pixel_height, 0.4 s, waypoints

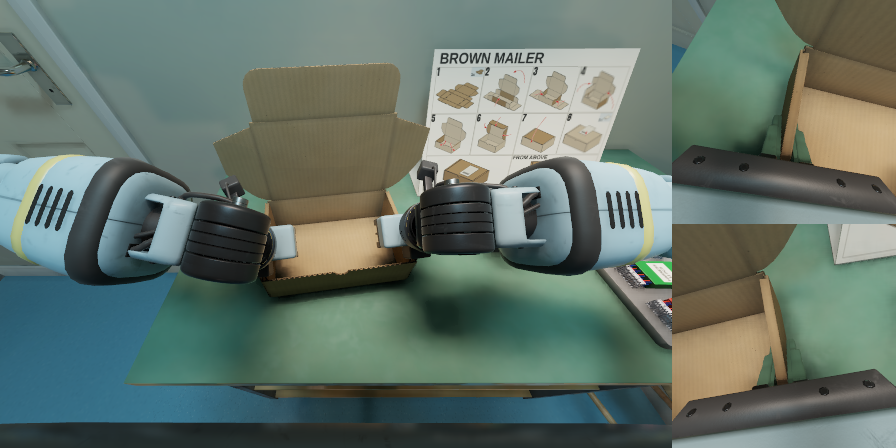R 114 361 283, -8 82 56, 99 0 14, 9. L -123 361 248, -8 84 54, 99 0 15, 9. Base. Head 0 50. Camera 390, 0 76 65, 100 0 0

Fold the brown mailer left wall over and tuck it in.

R390235015501500500497 L269241049502500500529 B500500500
